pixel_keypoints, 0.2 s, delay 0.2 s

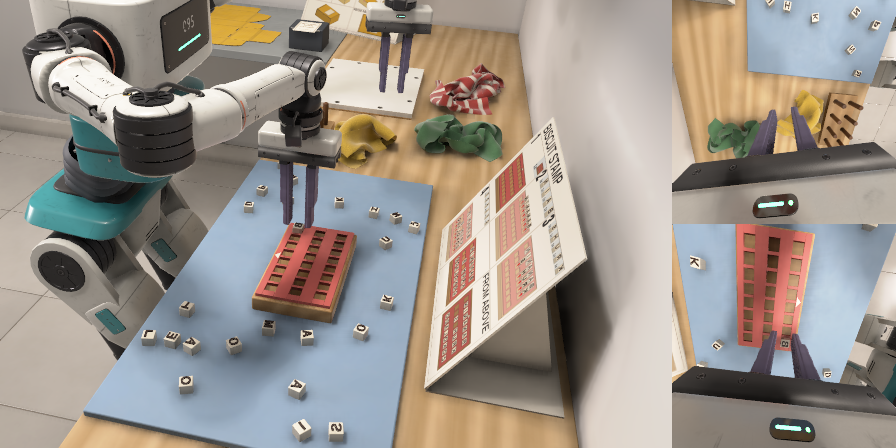R -66 -12 1071, -5 84 54, -97 -16 16, 27. L 119 -296 1309, -5 84 55, -100 -2 -6, 27. Base. Camera 664, 5 -84 -55

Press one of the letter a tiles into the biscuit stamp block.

R463435426475535429448527432 L560208500 B500500500
